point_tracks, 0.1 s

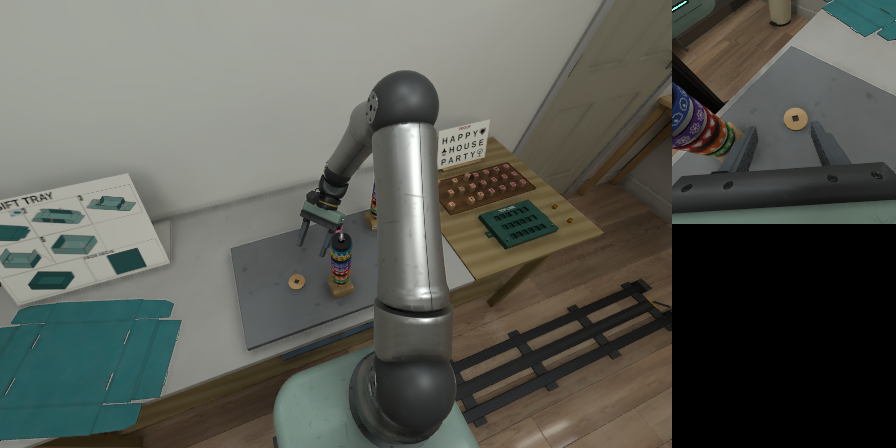R -68 65 801, -34 92 19, -87 -38 30, 63. Base. Head -19 52. Camera 818, 0 -61 -79
0: (324.7, 206.2, 0.779)
1: (323.3, 252.4, 0.789)
2: (298.1, 240.4, 0.814)
base: (0.000, 0.000, 0.000)
head: (-0.336, 0.909)

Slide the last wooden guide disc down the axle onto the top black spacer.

0: (316.9, 220.3, 0.795)
1: (315.3, 265.3, 0.806)
2: (291.0, 252.9, 0.831)
head: (-0.339, 0.908)
